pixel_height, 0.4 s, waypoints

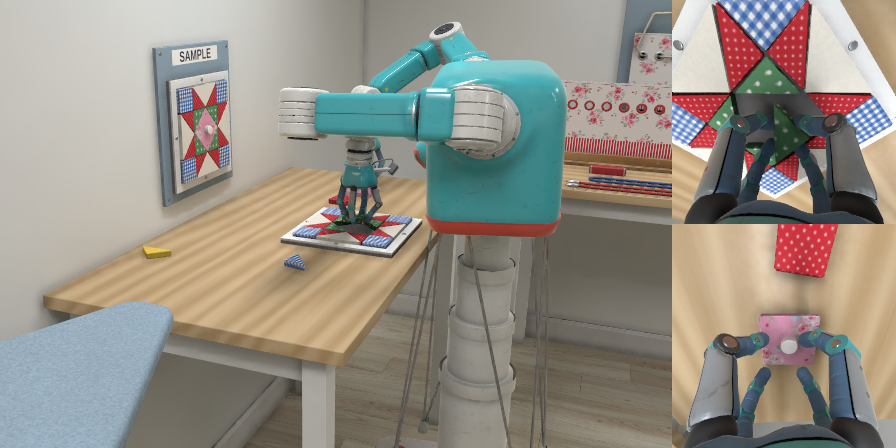R 85 482 1935, 1 100 -1, -35 1 94, 48, tips 0 -30 123, 30 0 123, 0 31 123, -31 0 123. L 57 489 1571, 0 100 0, 94 0 -35, 28, tips 0 22 122, 19 0 121, 0 -19 121, -24 0 122. Base. Camera 535, 0 31 95, 100 -1 0

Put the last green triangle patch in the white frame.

R363176049500500500491t500505500i496500500m500496500r504500500 L357219037500500500485t499476486i478506488m495521489r533506479 B500500500
